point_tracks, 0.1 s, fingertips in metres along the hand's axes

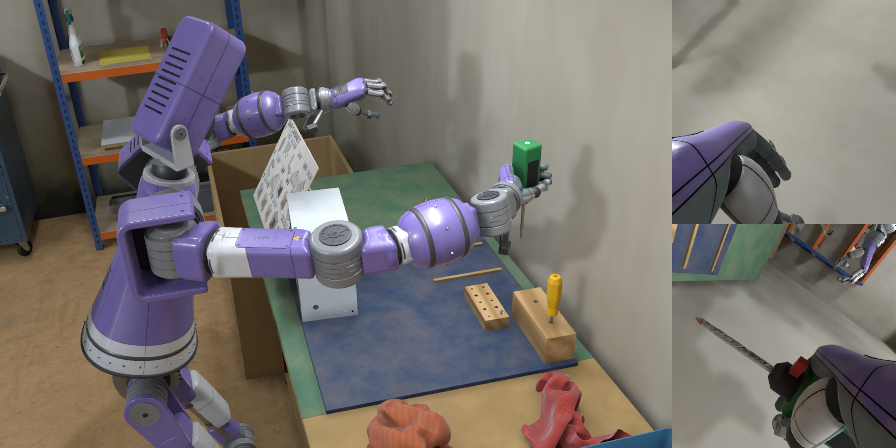R 423 -86 1544, 93 -20 33, -38 -41 83, 0, tips 16 44 121, 21 62 122, 4 47 123, -12 55 119. L 118 -301 1979, 81 29 51, -57 59 57, 38, tips 15 -20 125, 21 -73 125, 4 -74 125, -13 -74 122. Base. Camera 1999, -6 -87 -49
0: (493.6, 191.0, 1.505)
1: (547.6, 181.9, 1.536)
2: (541.6, 178.4, 1.552)
3 thumb: (0.016, 0.044, 0.121)
4 index: (0.021, 0.062, 0.122)
5 middle: (0.004, 0.047, 0.123)
6 ring: (-0.012, 0.055, 0.119)
10: (343.2, 88.8, 1.918)
11: (373.8, 114.2, 1.995)
12: (387.4, 98.8, 1.962)
13 thumb: (0.015, -0.020, 0.125)
14 index: (0.021, -0.073, 0.125)
15 middle: (0.004, -0.074, 0.125)
16 ring: (-0.013, -0.074, 0.122)
base: (0.000, 0.000, 0.000)

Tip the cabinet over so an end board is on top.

0: (493.0, 188.8, 1.502)
1: (547.2, 179.8, 1.532)
2: (541.2, 176.2, 1.549)
3 thumb: (0.018, 0.079, 0.099)
4 index: (0.021, 0.059, 0.122)
5 middle: (0.005, 0.034, 0.116)
10: (342.3, 87.6, 1.916)
11: (373.1, 113.0, 1.994)
12: (386.7, 97.4, 1.960)
13 thumb: (0.015, -0.020, 0.124)
14 index: (0.021, -0.074, 0.125)
